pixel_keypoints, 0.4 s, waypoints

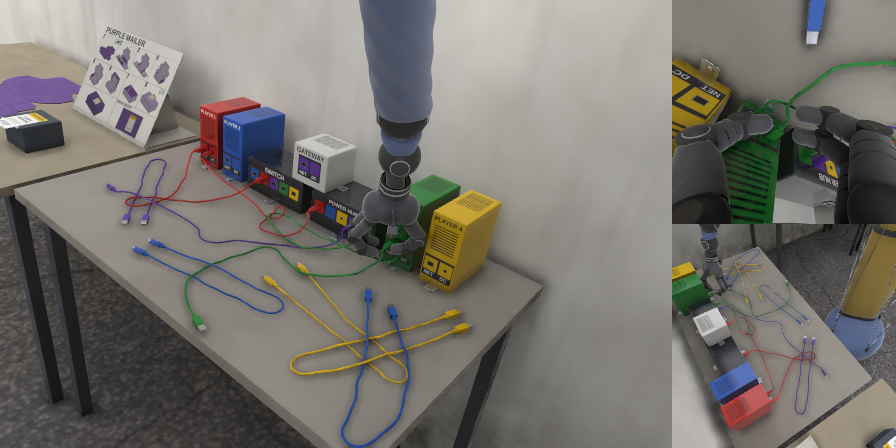R 103 57 1172, -5 68 73, -99 -11 4, 24, tips 0 -25 159, 15 22 160, -15 22 160. Base. Camera 673, 11 -86 -50

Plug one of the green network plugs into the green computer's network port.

R550469483552532482534529482t500502500i500500500m500500500 B500500500
